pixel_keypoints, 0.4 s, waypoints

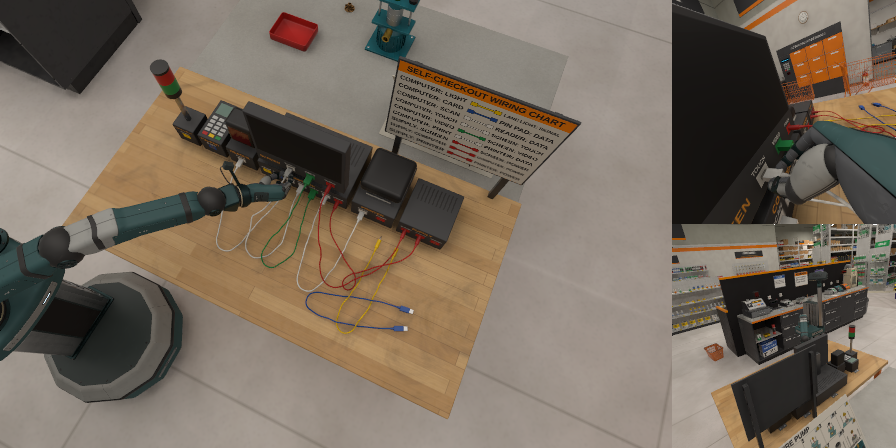R -148 -142 1223, 37 -56 74, 91 39 -15, 3, tips 14 34 124, 16 59 126, 6 45 63. Base. Camera 2088, 0 -35 -94

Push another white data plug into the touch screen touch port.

R430455503448422502452425503t504518494i503481493m500500500 B500500500
